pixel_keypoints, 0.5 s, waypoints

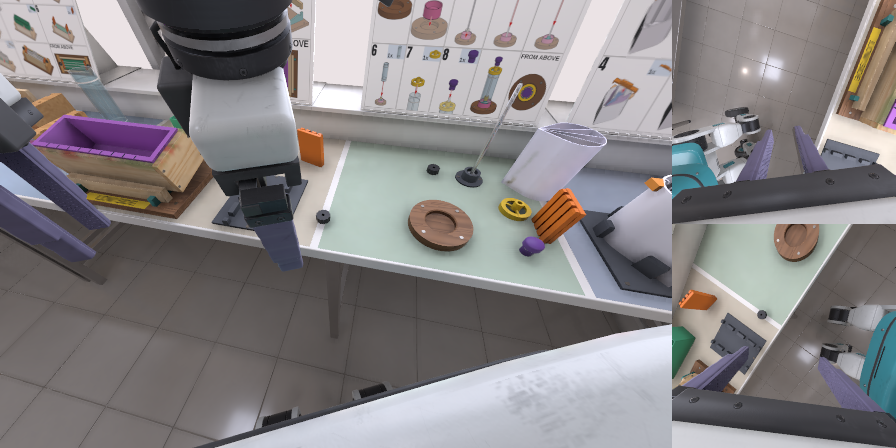R -64 -21 277, -5 47 88, 23 87 -45, 128. L -316 14 295, 0 64 77, -23 -75 63, 40. Base. Head -13 50. Camera 378, 0 -64 -77

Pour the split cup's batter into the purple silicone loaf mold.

R416208203440356336455515310 L142391501260489500239545500 B500500500 E501500
